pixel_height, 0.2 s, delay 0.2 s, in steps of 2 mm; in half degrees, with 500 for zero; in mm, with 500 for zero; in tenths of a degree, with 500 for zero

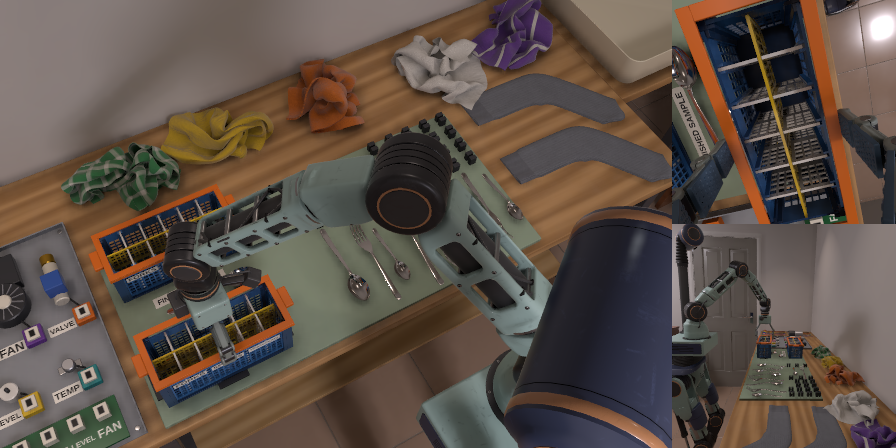R -187 1159 477, 0 100 0, 48 0 -88, 108. Base. Camera 2134, 2 86 51, 100 -2 0

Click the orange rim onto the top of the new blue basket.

R213329483500500500491 B500500500
